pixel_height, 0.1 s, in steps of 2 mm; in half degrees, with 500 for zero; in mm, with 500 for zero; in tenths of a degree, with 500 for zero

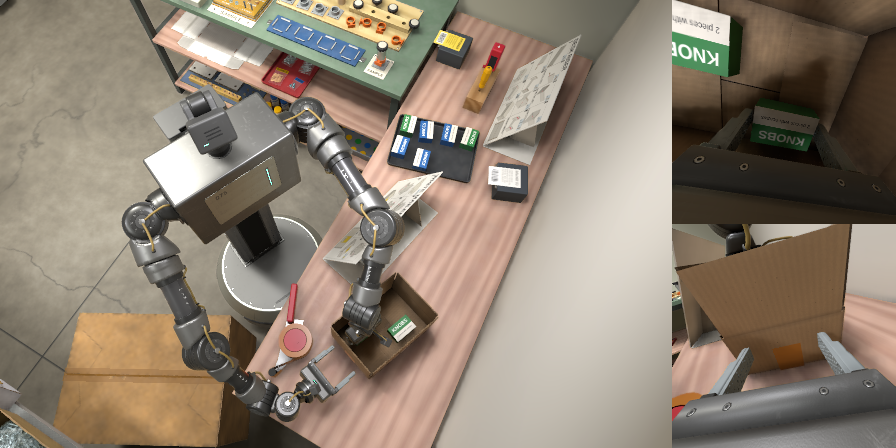R -16 1478 151, 75 23 62, 64 0 -77, 90. L 54 1521 250, 0 100 0, -78 -1 -62, 85. Base. Camera 2342, -2 92 38, 100 2 0

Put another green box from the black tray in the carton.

R340361432500500500500 L361331409500500500506 B500500500
